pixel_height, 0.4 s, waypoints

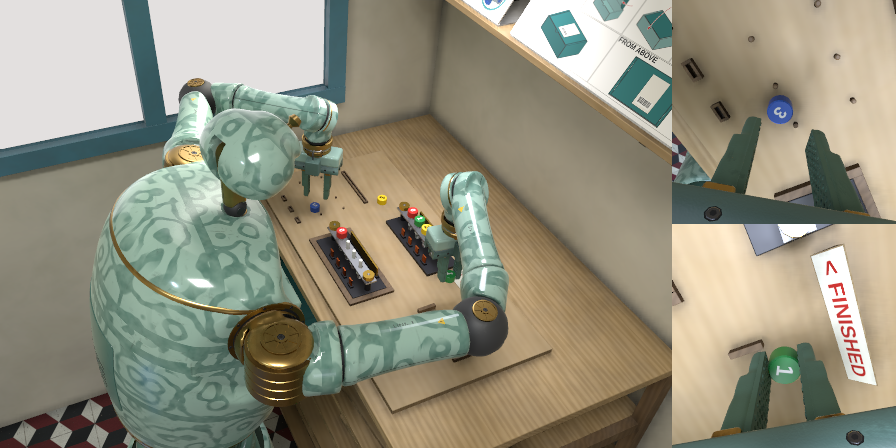R 256 986 990, 0 100 0, 96 0 29, 22. L -21 1008 1279, 0 100 -2, 97 0 -25, 37. Base. Camera 1080, 2 65 76, 100 -2 0

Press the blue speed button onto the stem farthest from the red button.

R380237114500469500478 L315191066500501500500 B500500500
